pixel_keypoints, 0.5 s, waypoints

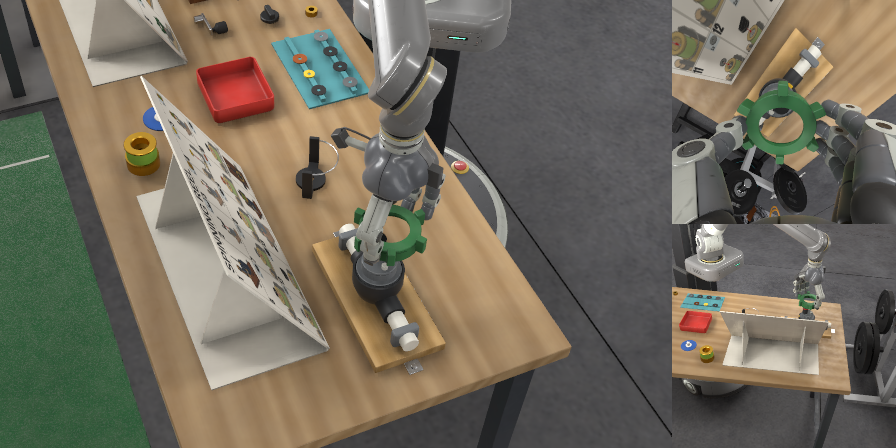R 83 1 1444, -3 65 76, 51 -64 57, 87, tips 0 -60 176, 30 56 178, 0 51 178, -30 56 178. Camera 1272, 3 -65 -76

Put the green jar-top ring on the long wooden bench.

R632398521610511523633450517t500527498i500484499m500484498r500485499
